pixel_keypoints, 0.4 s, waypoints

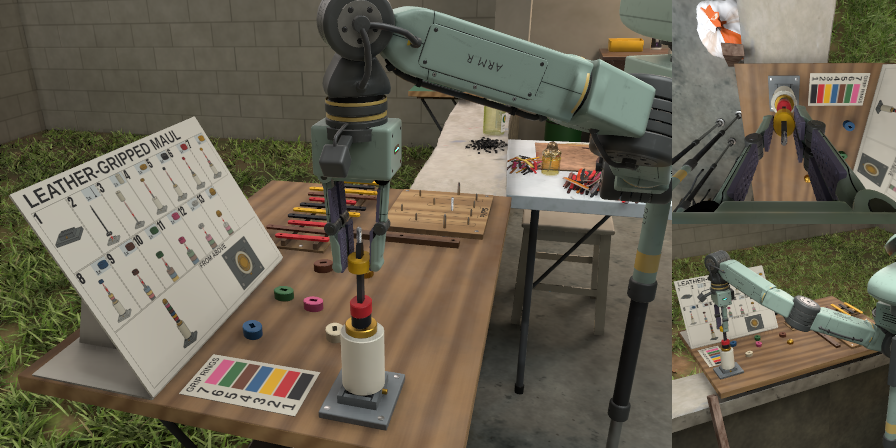R 27 31 685, 4 93 38, -95 -9 31, 25. Base. Camera 492, -4 -92 -38

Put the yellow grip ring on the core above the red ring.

R521437521538589522509583517 B500500500
